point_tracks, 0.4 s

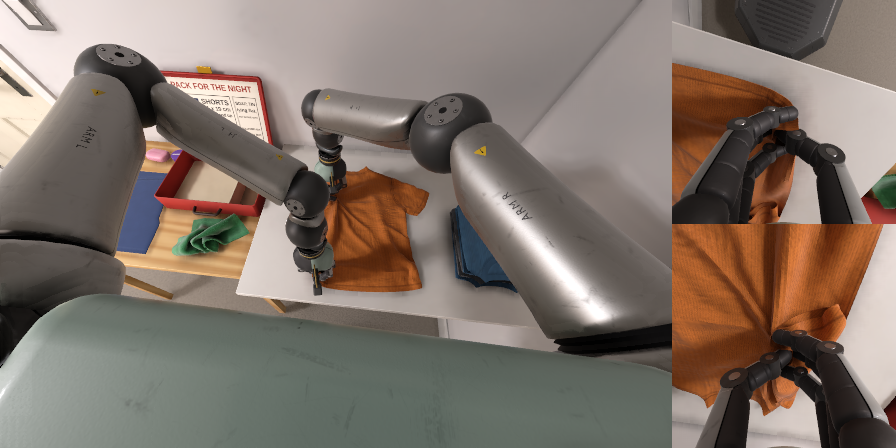R -13 -102 764, 2 51 86, -99 16 -7, 0, tips 0 -1 140, 23 -3 142, 0 14 148, -23 -2 142. L -51 125 631, 1 51 86, -100 8 -3, 0, tips 0 -1 141, 23 5 141, 0 -15 149, -23 4 142. Base. Camera 651, 0 -51 -86
0: (329.4, 164.9, 0.661)
1: (333.9, 191.2, 0.765)
2: (327.9, 192.1, 0.763)
3: (0.000, -0.001, 0.140)
4: (0.023, -0.003, 0.142)
5: (0.000, 0.014, 0.148)
6: (-0.023, -0.002, 0.142)
10: (311.9, 251.4, 0.528)
11: (312.5, 269.7, 0.631)
12: (319.9, 269.1, 0.632)
13: (0.000, -0.001, 0.141)
14: (0.023, 0.005, 0.141)
15: (0.000, -0.015, 0.149)
16: (-0.023, 0.004, 0.142)
base: (0.000, 0.000, 0.000)

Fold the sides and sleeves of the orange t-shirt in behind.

0: (330.4, 163.5, 0.657)
1: (334.8, 190.1, 0.761)
2: (328.7, 191.0, 0.760)
3: (0.000, 0.012, 0.133)
5: (0.000, -0.005, 0.141)
6: (-0.023, -0.003, 0.142)
10: (311.9, 251.5, 0.528)
11: (312.5, 269.8, 0.631)
12: (319.9, 269.1, 0.632)
13: (0.000, -0.013, 0.134)
14: (0.023, 0.006, 0.141)
15: (0.000, 0.007, 0.140)
16: (-0.023, 0.005, 0.141)
